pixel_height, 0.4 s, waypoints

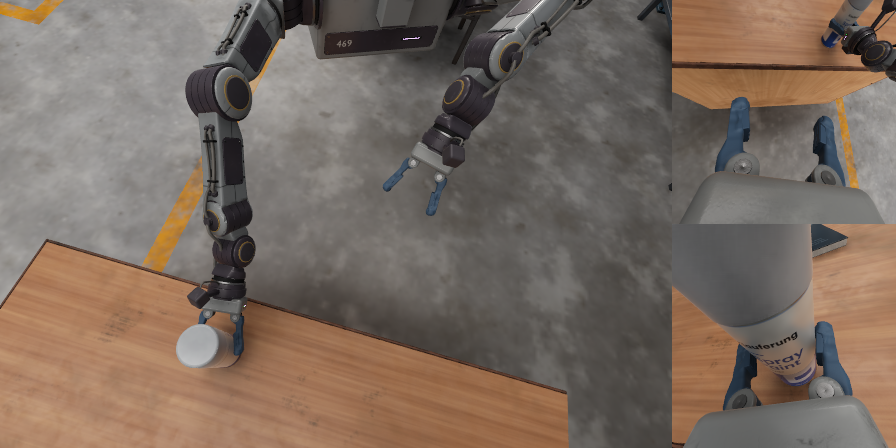R -164 659 34, -13 34 -93, -99 0 13, 65. L 176 499 275, -38 69 -62, -85 0 52, 72. Base. Camera 742, 8 91 40, 100 -9 0

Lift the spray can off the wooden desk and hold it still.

R216344083500500500490 L409196244 B500500500
